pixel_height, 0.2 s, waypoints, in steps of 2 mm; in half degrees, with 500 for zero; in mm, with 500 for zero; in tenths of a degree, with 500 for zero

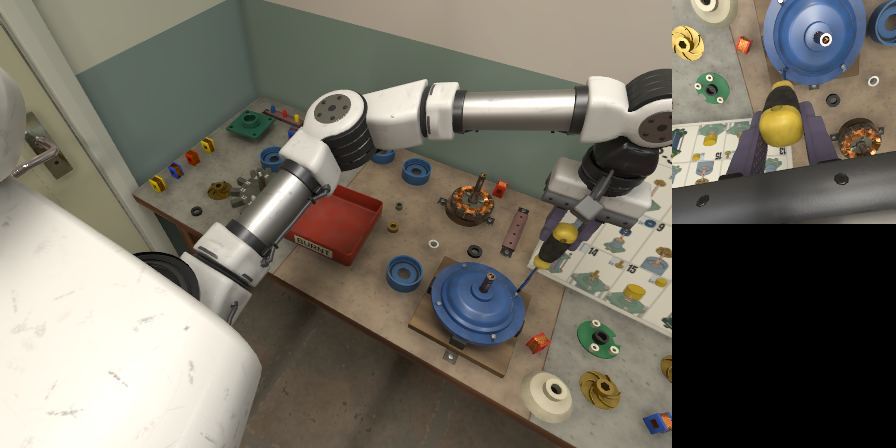R 340 461 351, -1 100 0, -88 -1 47, 30. Base. Camera 1499, 0 77 63, 100 1 0

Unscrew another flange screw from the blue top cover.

R559237518500533500490 B500500500
